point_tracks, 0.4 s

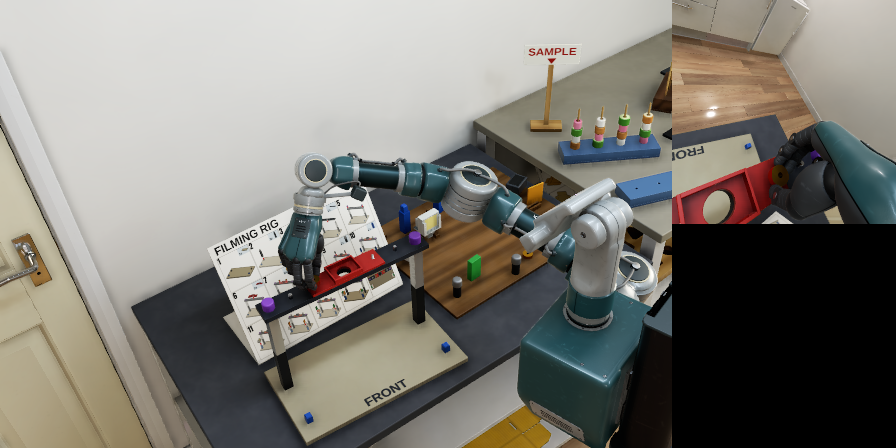R -47 109 1494, 11 76 64, -36 64 -68, 20, tips 14 30 124, 24 65 125, 6 65 125, -10 40 66, -21 39 59. Base. Camera 2085, -11 -76 -64
0: (303.8, 232.5, 1.416)
1: (315.8, 269.9, 1.507)
2: (308.3, 283.4, 1.480)
3: (0.014, 0.030, 0.124)
4: (0.024, 0.065, 0.125)
5: (0.006, 0.065, 0.125)
6: (-0.010, 0.040, 0.066)
7: (-0.021, 0.039, 0.059)
base: (0.000, 0.000, 0.000)

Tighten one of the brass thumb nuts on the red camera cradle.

0: (305.2, 232.2, 1.417)
1: (318.7, 274.6, 1.496)
2: (308.1, 278.4, 1.491)
3: (0.016, 0.044, 0.120)
4: (0.023, 0.058, 0.123)
5: (0.006, 0.058, 0.123)
6: (-0.010, 0.040, 0.061)
7: (-0.020, 0.040, 0.055)
